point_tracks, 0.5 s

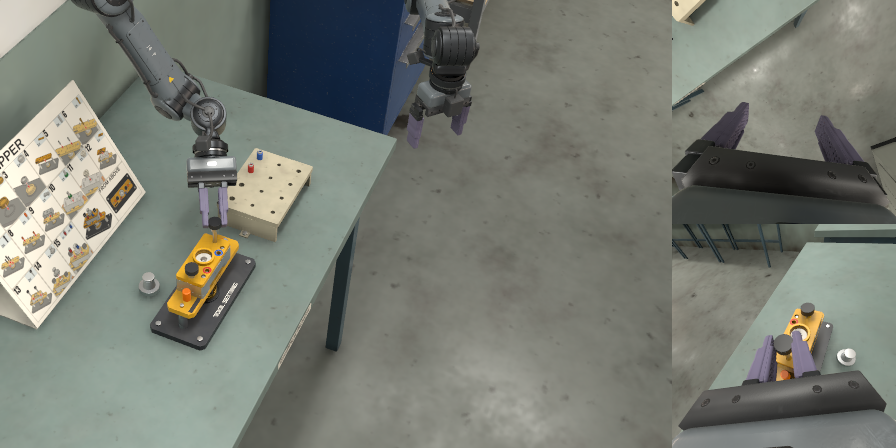R -235 -6 1778, 8 98 -19, -98 5 -17, 24. L 198 -181 1832, -8 69 72, 88 -29 38, 94. Base. Camera 1461, 8 -69 -72
0: (210.1, 159.9, 1.800)
1: (225.2, 219.1, 1.781)
2: (202.1, 220.2, 1.774)
10: (444.4, 83.9, 1.746)
11: (457.8, 125.1, 1.854)
12: (410.0, 139.4, 1.810)
base: (0.000, 0.000, 0.000)

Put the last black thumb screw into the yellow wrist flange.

0: (210.2, 164.3, 1.809)
1: (218.9, 223.6, 1.788)
2: (208.4, 224.1, 1.784)
10: (444.4, 83.8, 1.746)
11: (457.9, 125.0, 1.853)
12: (410.1, 139.3, 1.810)
